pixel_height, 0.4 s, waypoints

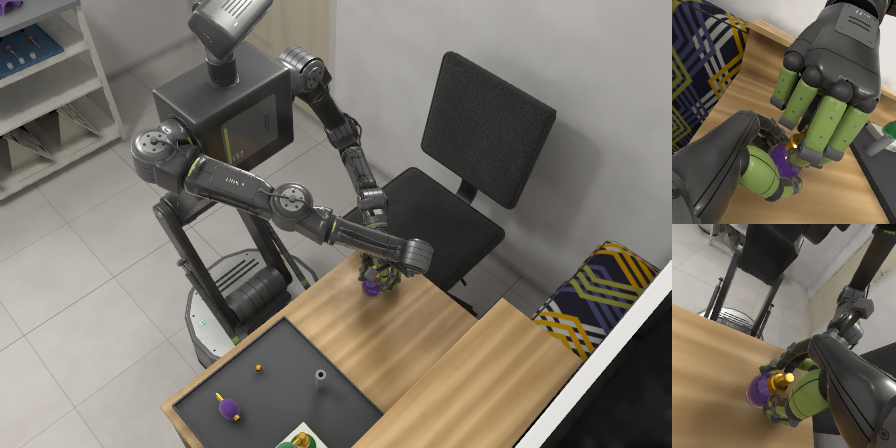R 124 1241 816, -5 100 0, -49 -2 87, 35, tips 15 21 125, 24 72 125, 7 72 126, -10 40 66, -22 39 60. L 126 1288 818, -43 49 -76, -87 -1 49, 48, tips 15 -14 125, 21 -75 125, 4 -78 125, -13 -77 122, -28 -74 109. Base. Camera 1332, 2 79 62, 100 -2 0

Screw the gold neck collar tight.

R373272090500500500500t500500500i500499500m500499500r500500500l500500500 L373281044501500500485t499477496i500509498m500508498r500504499l500500500 B500500500
